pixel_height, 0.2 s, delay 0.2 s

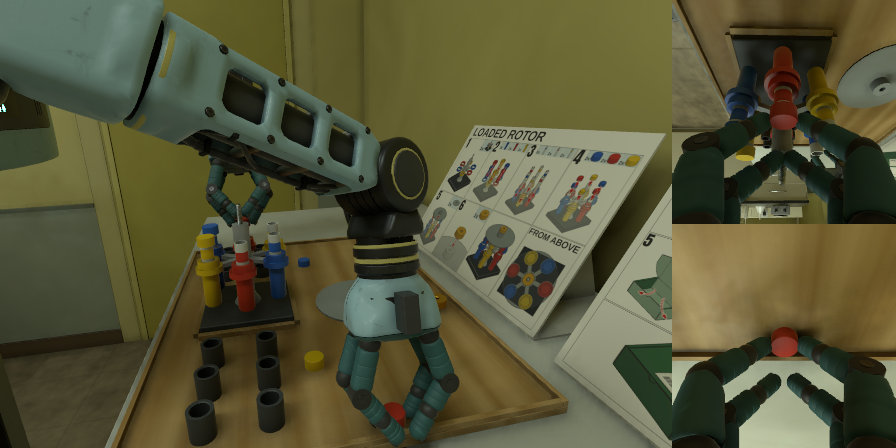R 51 271 286, 6 96 -27, 98 0 21, 19, tips 18 -17 131, 19 18 131, -19 10 129, -19 -10 129. L -152 147 572, 13 86 -50, 98 -2 22, 18, tips 18 17 130, 19 -18 130, -19 -7 128, -19 7 128. Base. Camera 301, -1 28 96, 100 3 0

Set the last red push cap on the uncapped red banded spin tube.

R380361078500500500484t500508498i500488496m500494498r500506498 L241213154500497500509t500505500i500495500m500495500r500505500
